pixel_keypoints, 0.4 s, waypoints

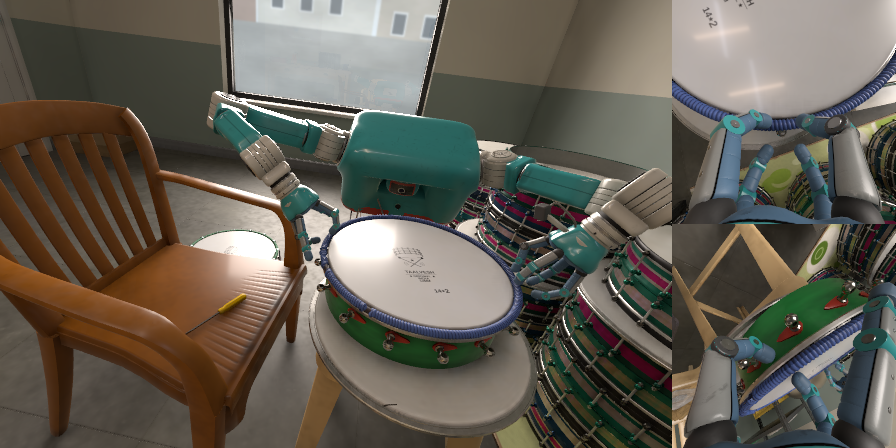R -20 30 658, 60 77 22, 76 -46 -45, 29, tips 0 -21 111, 97 0 108, 0 21 111, -96 0 108. L 356 104 559, -53 66 54, -31 -74 60, 40, tips 0 26 123, 27 0 123, 0 -27 123, -26 0 123. Camera 959, 11 -88 -46

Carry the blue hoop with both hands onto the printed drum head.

R455453502481526503499510499t500499500i500500501m500499500r500500500 L725473575660515574675547582t500500500m500500500r500500500
